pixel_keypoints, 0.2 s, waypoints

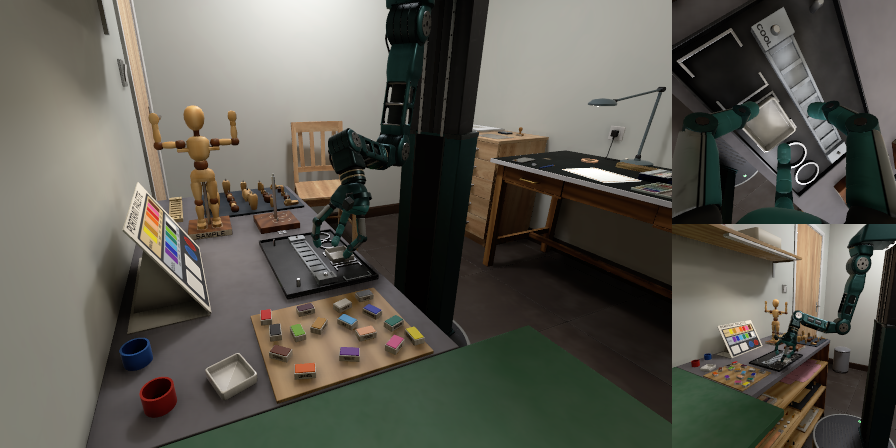R -5 51 880, -34 92 21, -75 -40 52, 65, tips 0 -42 153, 35 20 152, -35 20 153. Base. Camera 1215, -1 -93 -37

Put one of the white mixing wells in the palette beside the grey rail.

R514460499512541496483517502t500497500i504502500m496502500 B500500500
